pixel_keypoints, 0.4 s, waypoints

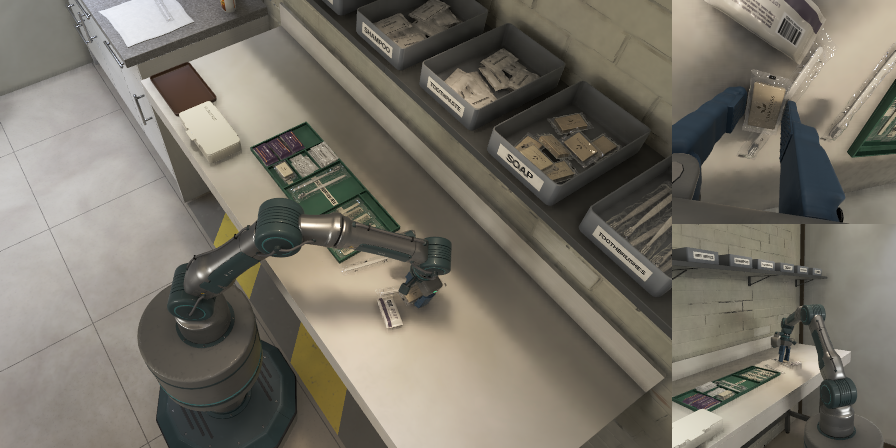R 208 170 1600, -12 38 92, -47 -84 28, 46. Base. Camera 1422, 0 -58 -81

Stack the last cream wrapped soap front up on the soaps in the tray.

R589581493584618492572587494 B500500500
